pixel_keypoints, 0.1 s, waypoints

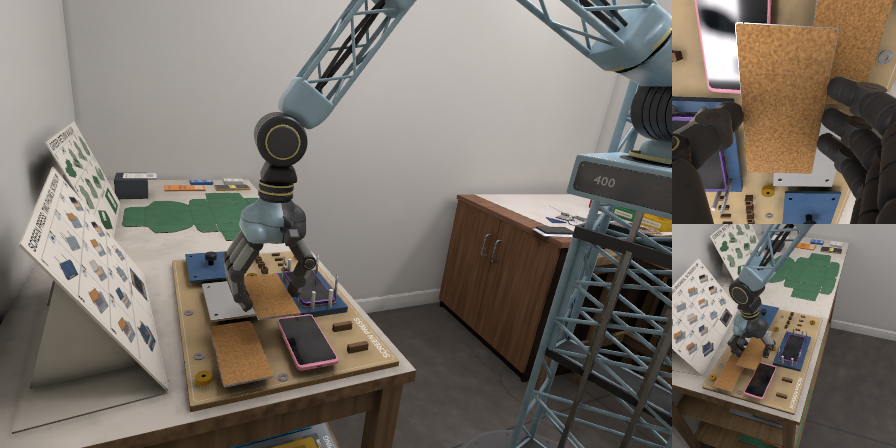R -125 120 757, -12 94 31, -91 2 -41, 72, tips 0 -50 176, 30 46 178, 0 46 178, -30 46 178. Camera 472, 9 -94 -32

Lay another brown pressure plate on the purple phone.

R458479580471561570434565582t500505499i500497500m500497500r500497500
